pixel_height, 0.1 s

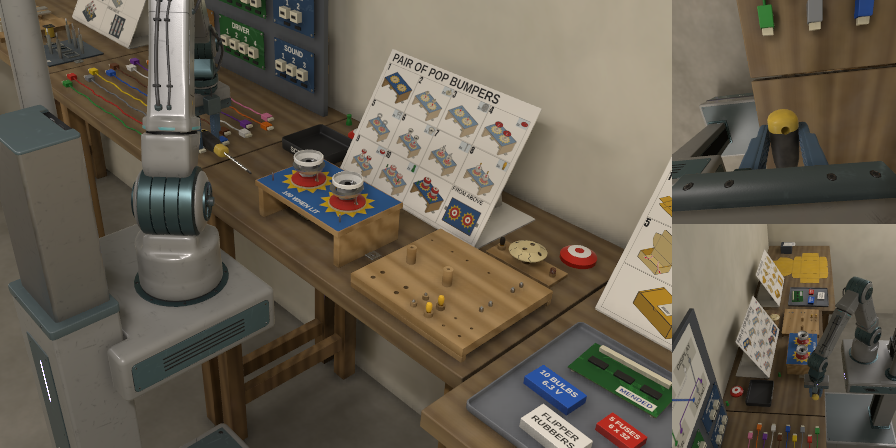R -278 753 1551, 0 100 0, 77 0 64, 33. Base. Camera 821, 1 53 85, 100 -1 0

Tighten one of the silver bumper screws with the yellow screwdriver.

R207121113505500505497 B500500500
